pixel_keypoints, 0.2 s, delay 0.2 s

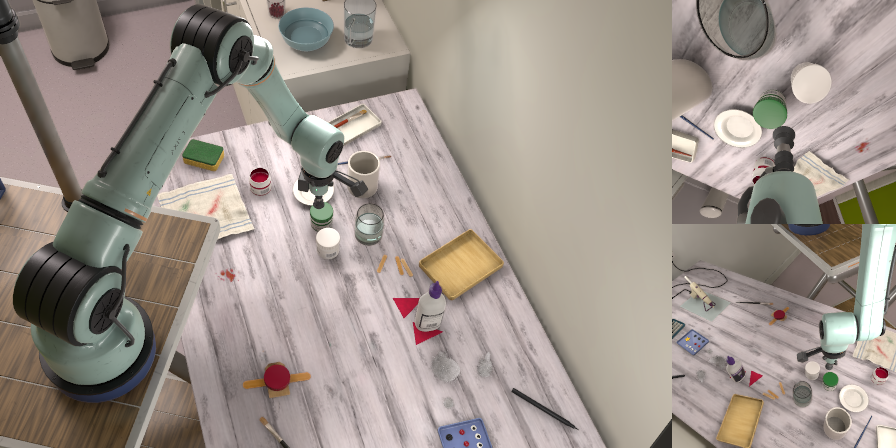R -37 -42 1623, -2 58 81, -21 79 -57, 40. Camera 1403, 2 -58 -82

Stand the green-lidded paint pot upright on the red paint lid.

R484408513487445512481477513
